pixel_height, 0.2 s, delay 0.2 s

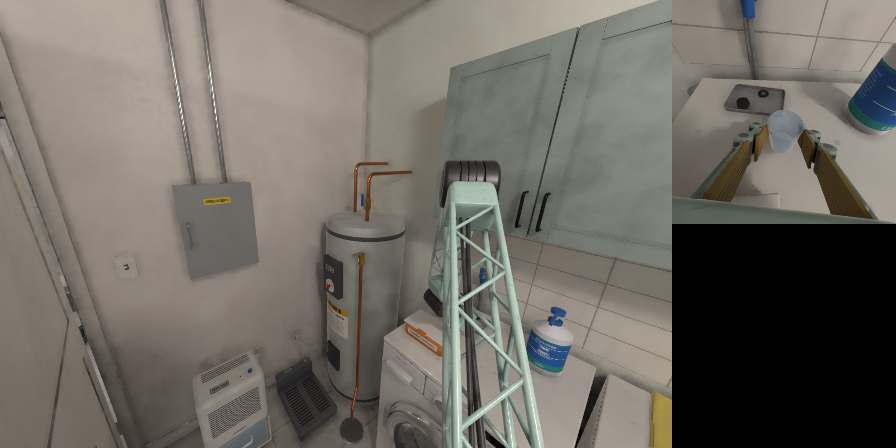R 611 722 835, 68 65 34, 45 1 -89, 55. Base. Camera 775, 0 28 96, 100 0 0

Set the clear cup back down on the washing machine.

R472330041500500499492 B500500500
